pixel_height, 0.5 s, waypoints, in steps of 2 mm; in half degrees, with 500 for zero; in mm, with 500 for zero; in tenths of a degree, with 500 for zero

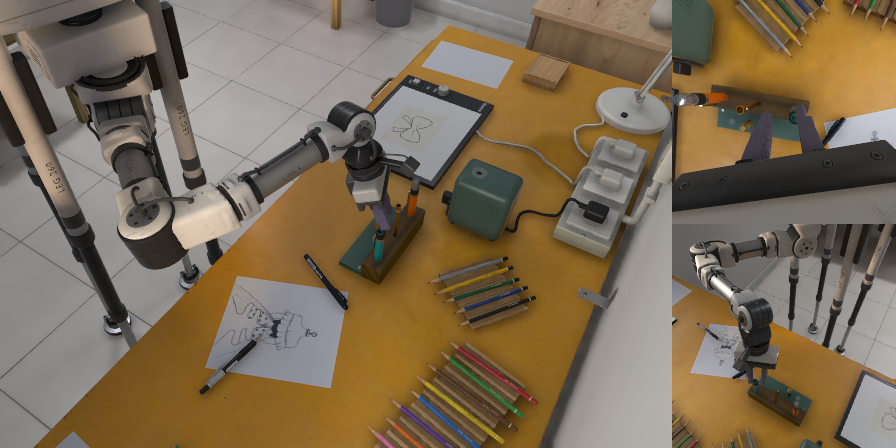R 105 814 740, 33 94 -8, -18 -2 -98, 29. Base. Camera 1825, 1 75 66, 100 -1 0

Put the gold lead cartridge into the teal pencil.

R397197509501465530496
